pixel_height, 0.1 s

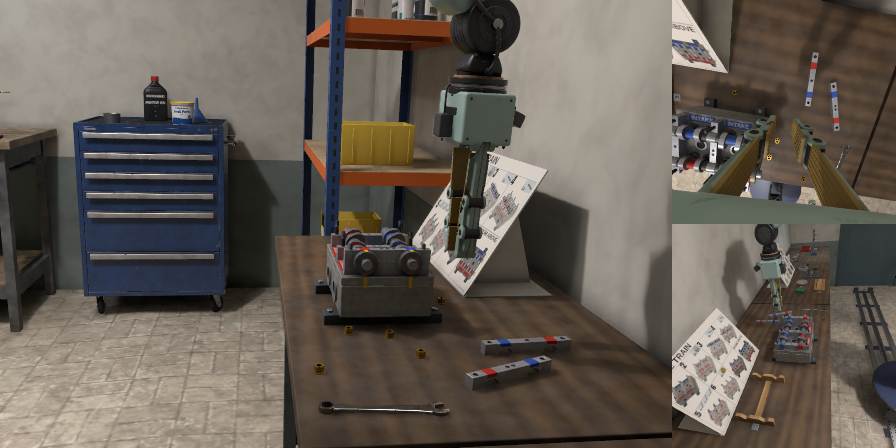R 216 253 981, -2 100 0, 16 1 -99, 32. Base. Camera 427, 1 23 97, 100 -3 0

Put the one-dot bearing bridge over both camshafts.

R490261143500499498500 B500500500
